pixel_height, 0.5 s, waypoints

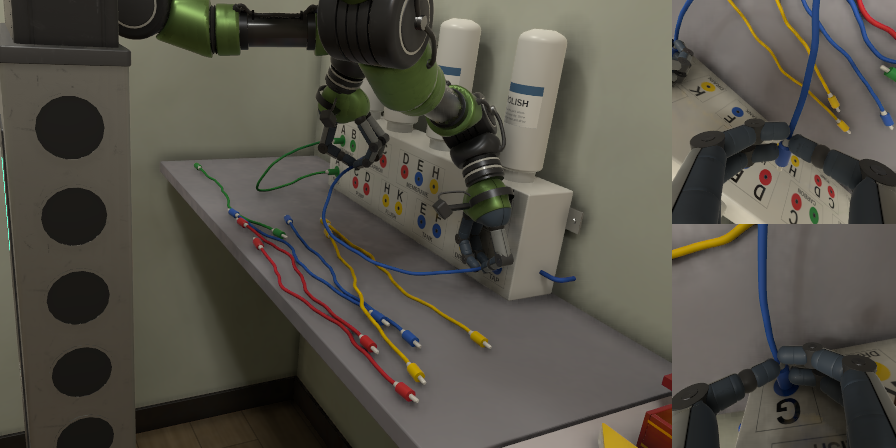R 267 398 953, 11 99 5, -34 -1 94, 2, tips 0 -12 128, 12 3 131, -12 11 131. L 66 287 1108, 34 94 6, -85 28 45, 3, tips 0 13 128, 12 -4 130, -12 -11 131. Base. Camera 436, 3 34 94, 100 -9 0

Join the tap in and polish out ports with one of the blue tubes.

R488267040500496500498t500511493i500491494m500490494 L358166149500500500497t500495497i500505497m500505498 B500500500
